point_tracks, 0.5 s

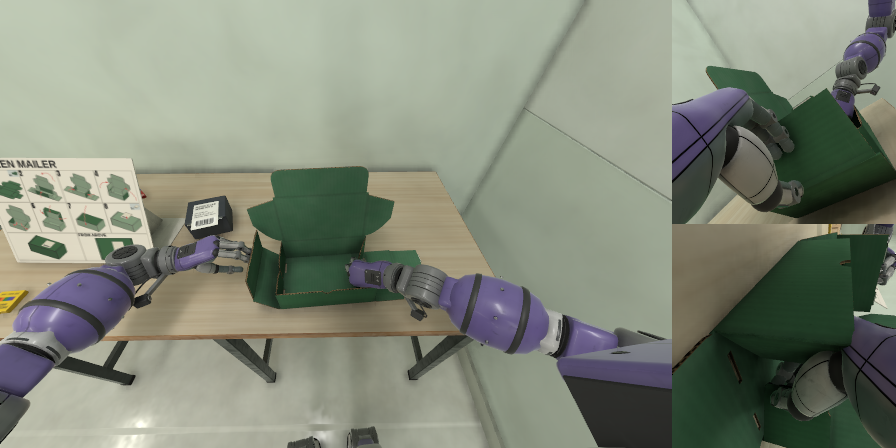R 63 120 636, -9 -14 99, -99 7 -8, 0, tips 15 40 123, 22 54 125, 6 50 125, -10 43 56. L -231 99 555, 70 33 63, -67 63 40, 32, tips 15 -24 124, 23 -71 125, 6 -71 125, -10 -40 66. Base. Camera 571, 0 -69 -73
0: (366.6, 282.3, 0.517)
1: (360.6, 265.1, 0.636)
2: (353.6, 265.7, 0.635)
3: (0.015, 0.040, 0.123)
4: (0.022, 0.054, 0.125)
5: (0.006, 0.050, 0.125)
6: (-0.010, 0.043, 0.056)
10: (187.9, 250.4, 0.479)
11: (236.7, 268.7, 0.566)
12: (247.2, 256.9, 0.545)
13: (0.015, -0.024, 0.124)
14: (0.023, -0.071, 0.125)
15: (0.006, -0.071, 0.125)
16: (-0.010, -0.040, 0.066)
base: (0.000, 0.000, 0.000)

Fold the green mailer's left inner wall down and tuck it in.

0: (367.0, 287.2, 0.528)
1: (360.9, 267.4, 0.646)
2: (353.9, 267.9, 0.644)
3: (0.019, 0.071, 0.107)
4: (0.020, 0.038, 0.117)
5: (0.004, 0.034, 0.116)
10: (222.5, 242.1, 0.493)
11: (262.5, 265.9, 0.576)
12: (276.1, 255.3, 0.550)
13: (0.015, -0.020, 0.124)
14: (0.024, -0.074, 0.125)
15: (0.006, -0.073, 0.125)
16: (-0.010, -0.040, 0.065)
